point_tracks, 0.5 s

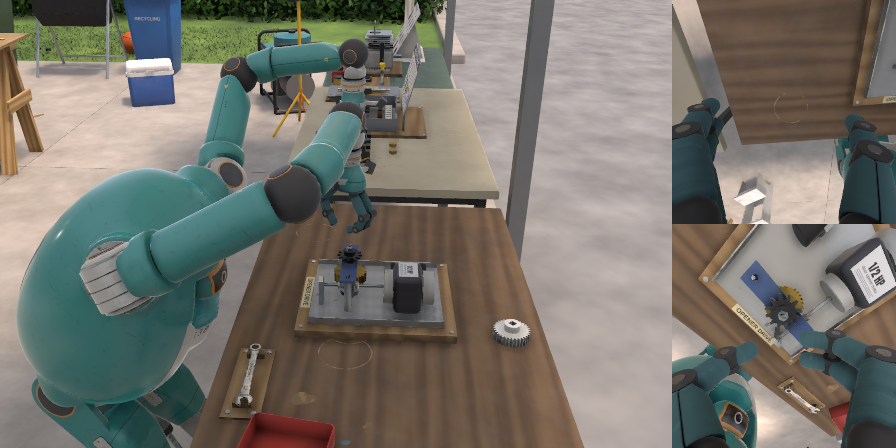R 20 8 1458, -1 90 43, 75 29 -60, 40, tips 0 -34 134, 12 22 131, -12 22 131. L 42 -195 1757, 0 90 44, -21 43 -88, 126, tips 0 75 145, 12 -74 147, -12 -74 147. Base. Camera 829, 0 -90 -44
0: (345.1, 173.3, 1.406)
1: (333.9, 222.4, 1.476)
2: (355.3, 230.8, 1.440)
3: (0.000, -0.034, 0.134)
4: (0.012, 0.022, 0.131)
5: (-0.012, 0.022, 0.131)
10: (352.1, 99.6, 1.705)
11: (346.0, 155.9, 1.693)
12: (356.7, 136.8, 1.822)
13: (0.000, 0.075, 0.145)
14: (0.012, -0.074, 0.147)
15: (-0.012, -0.074, 0.147)
base: (0.000, 0.000, 0.000)

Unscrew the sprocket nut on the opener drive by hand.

0: (347.0, 180.5, 1.419)
1: (340.3, 229.6, 1.486)
2: (352.1, 236.5, 1.457)
3: (0.000, -0.019, 0.130)
4: (0.012, 0.017, 0.131)
5: (-0.012, 0.017, 0.131)
10: (352.1, 99.7, 1.705)
11: (346.1, 155.9, 1.693)
12: (356.8, 136.8, 1.822)
